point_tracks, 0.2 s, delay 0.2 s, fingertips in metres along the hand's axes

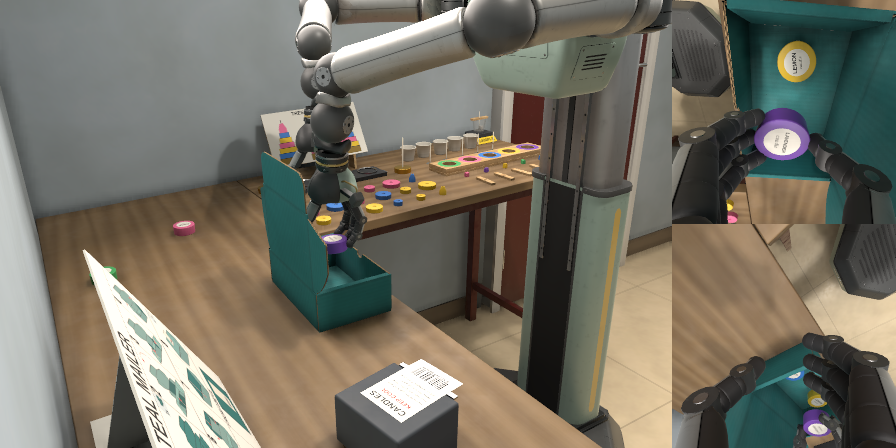R -46 -76 1304, -4 97 23, 100 5 -4, 38, tips 0 -28 145, 23 27 146, 0 27 146, -23 27 146. L -8 27 1134, -1 88 47, -89 21 -40, 49, tips 0 32 145, 23 -27 147, 0 -35 147, -23 -25 146. Base. Camera 566, -5 -93 -37
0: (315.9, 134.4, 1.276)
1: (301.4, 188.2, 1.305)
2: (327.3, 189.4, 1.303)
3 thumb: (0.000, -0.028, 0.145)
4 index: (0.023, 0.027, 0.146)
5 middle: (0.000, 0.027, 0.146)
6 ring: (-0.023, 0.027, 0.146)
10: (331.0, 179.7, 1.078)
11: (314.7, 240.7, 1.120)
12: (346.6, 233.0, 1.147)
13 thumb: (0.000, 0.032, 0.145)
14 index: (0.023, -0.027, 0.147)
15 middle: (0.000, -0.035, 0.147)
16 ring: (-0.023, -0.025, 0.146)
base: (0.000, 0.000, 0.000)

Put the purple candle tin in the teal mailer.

0: (315.9, 134.4, 1.276)
1: (301.4, 188.3, 1.305)
2: (327.3, 189.4, 1.303)
6 ring: (-0.023, 0.027, 0.147)
10: (330.5, 185.6, 1.080)
11: (317.8, 245.4, 1.125)
12: (342.7, 239.3, 1.147)
13 thumb: (0.000, 0.018, 0.141)
14 index: (0.023, -0.021, 0.145)
15 middle: (0.000, -0.022, 0.145)
16 ring: (-0.023, -0.021, 0.145)
